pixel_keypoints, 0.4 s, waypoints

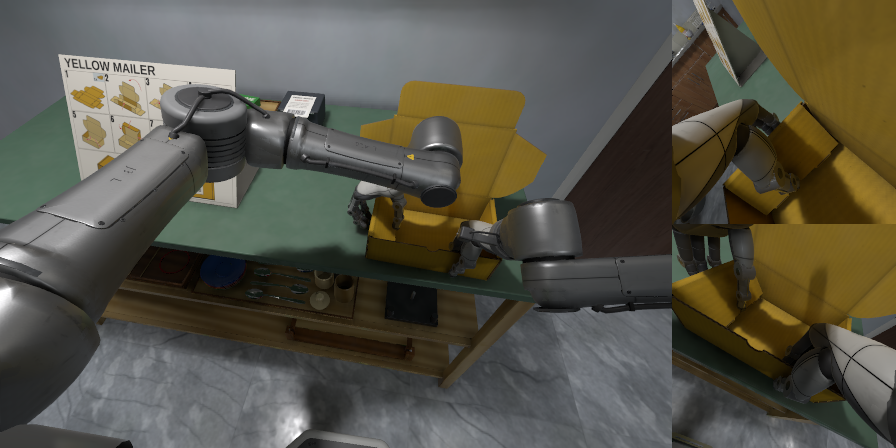R 237 86 641, -20 73 65, 17 -63 76, 0, tips 17 40 133, 25 53 134, 7 53 133, -11 53 129. L 94 -12 705, 12 72 69, 90 22 -38, 52, tips 12 -10 134, 25 -78 135, 7 -79 135, -12 -75 131. Base. Camera 562, 0 -65 -76

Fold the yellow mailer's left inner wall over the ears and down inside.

R645500507617572502614558509t493536482i495483491m499495498r500498499 L541428504552497513528489500t501488499i500507499m500506499r500505500 B500500500
